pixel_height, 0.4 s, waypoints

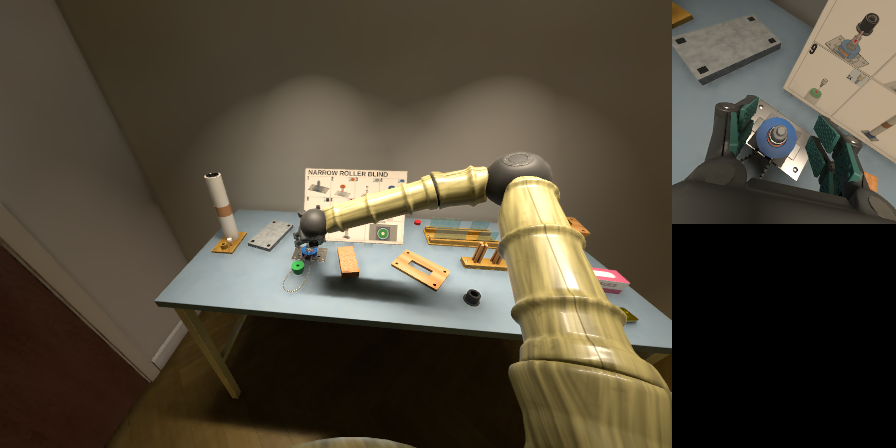R -104 531 682, -19 75 64, 96 1 27, 73. Head -11 34. Camera 608, 0 56 83, 100 0 0

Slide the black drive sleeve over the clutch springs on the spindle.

R324233127495518501500
